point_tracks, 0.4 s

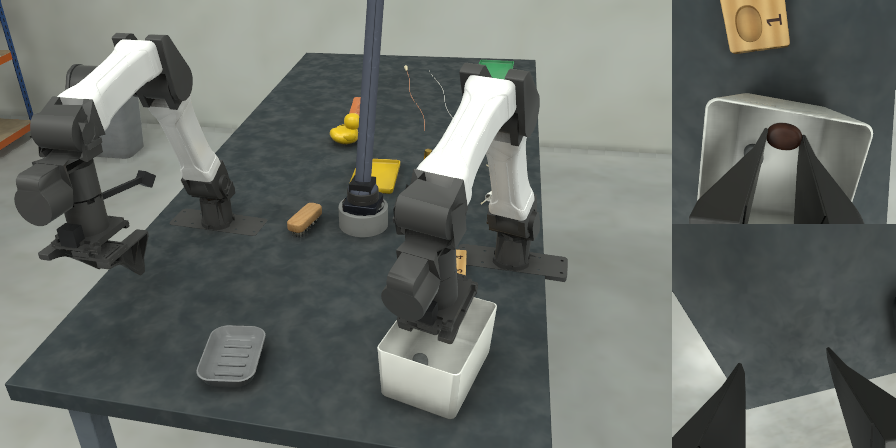R -345 65 1072, 6 88 47, 94 10 -31, 75. L 172 132 1004, 15 72 67, 87 23 -44, 30. Camera 1561, -4 -86 -51
0: (102.2, 196.0, 1.016)
1: (94.1, 260.1, 1.087)
2: (144.4, 267.3, 1.057)
10: (446.9, 255.9, 0.923)
11: (466.1, 316.1, 0.993)
12: (434.5, 306.6, 1.015)

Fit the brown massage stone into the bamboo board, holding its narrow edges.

0: (102.3, 196.0, 1.016)
1: (94.2, 260.1, 1.087)
2: (144.4, 267.3, 1.057)
10: (439.7, 204.6, 0.930)
11: (450.6, 278.1, 0.984)
12: (426.6, 269.8, 1.005)
